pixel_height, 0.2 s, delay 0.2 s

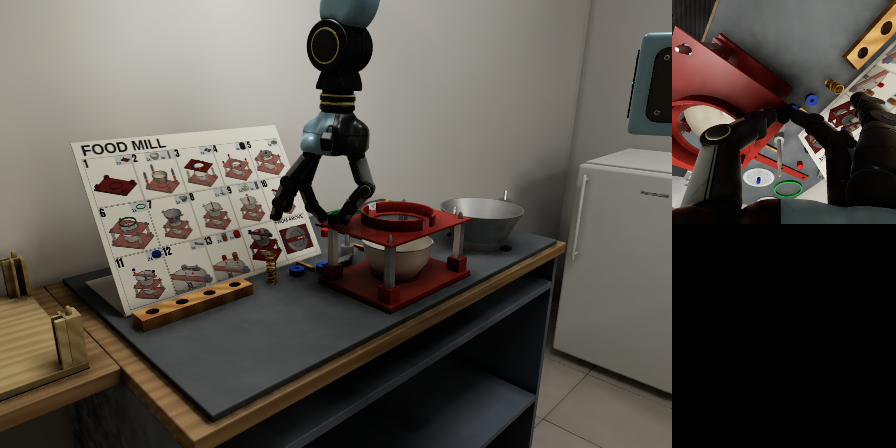R -6 241 866, -4 100 1, -98 -5 21, 17, tips 0 -22 175, 30 94 176, 0 19 177, -30 95 176. Base. Camera 393, 0 29 96, 100 0 0

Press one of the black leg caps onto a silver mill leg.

R332209154500500500519t500488501i500528483m500507500r500527483 B500500500
